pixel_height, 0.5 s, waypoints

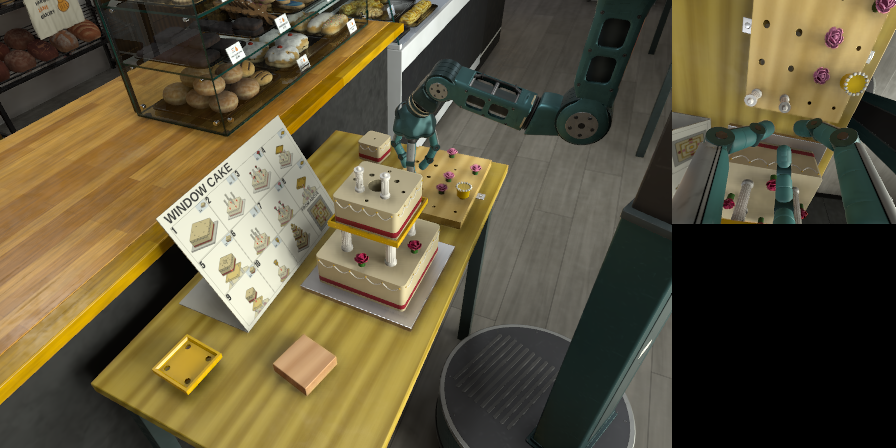R 137 662 968, 0 100 -1, 70 -1 -71, 28, tips 0 -22 152, 19 11 153, -19 11 152. Base. Camera 782, -5 65 76, 100 7 0

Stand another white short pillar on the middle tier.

R413184052501509500501t500501500i499500500m500500500 B500500500
